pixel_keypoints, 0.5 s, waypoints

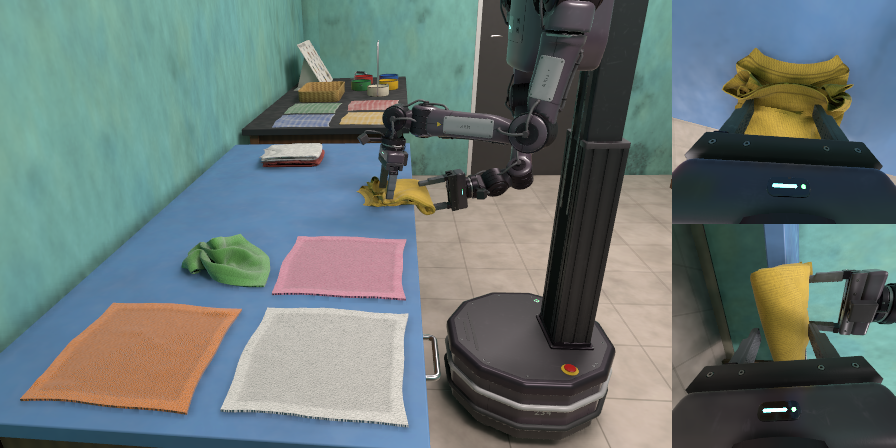R 258 -82 1460, -98 19 2, -18 -89 -41, 68. L 145 -99 1433, -10 92 38, -11 -39 91, 85. Base. Camera 1285, -4 -91 -41

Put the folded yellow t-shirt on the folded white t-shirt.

R627445501588477501585436501 L555388500545439500553456500 B500500500
